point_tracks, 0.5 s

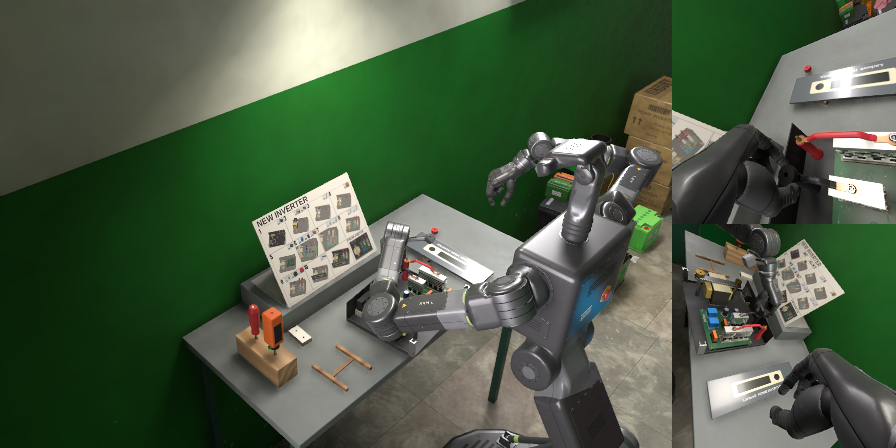R 523 -70 2015, 1 82 57, -100 0 1, 7, tips 15 31 124, 15 62 125, 6 43 74, -10 40 66, -21 39 60. L 196 131 2015, 0 82 57, -4 57 -82, 10, tips 16 -29 124, 15 -66 125, 6 -44 72, -10 -40 64, -21 -40 57. Base. Camera 1375, -1 -82 -57
0: (502.5, 168.9, 1.946)
1: (501.3, 201.2, 2.015)
2: (493.0, 201.2, 2.015)
3: (0.015, 0.031, 0.124)
4: (0.015, 0.062, 0.125)
5: (0.006, 0.043, 0.074)
6: (-0.010, 0.040, 0.066)
7: (-0.021, 0.039, 0.060)
10: (397.8, 233.3, 1.946)
11: (396.0, 266.4, 2.003)
12: (395.6, 260.5, 2.027)
13: (0.016, -0.029, 0.124)
14: (0.015, -0.066, 0.125)
15: (0.006, -0.044, 0.072)
16: (-0.010, -0.040, 0.064)
17: (-0.021, -0.040, 0.057)
base: (0.000, 0.000, 0.000)

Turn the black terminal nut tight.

0: (502.5, 168.9, 1.946)
1: (501.3, 201.2, 2.015)
2: (492.9, 201.2, 2.015)
4: (0.015, 0.063, 0.125)
5: (0.006, 0.044, 0.074)
6: (-0.010, 0.041, 0.065)
10: (397.6, 233.4, 1.947)
11: (393.4, 264.8, 2.011)
12: (397.8, 262.3, 2.021)
13: (0.015, -0.040, 0.121)
14: (0.017, -0.055, 0.122)
15: (0.007, -0.044, 0.066)
16: (-0.010, -0.040, 0.058)
17: (-0.020, -0.041, 0.054)
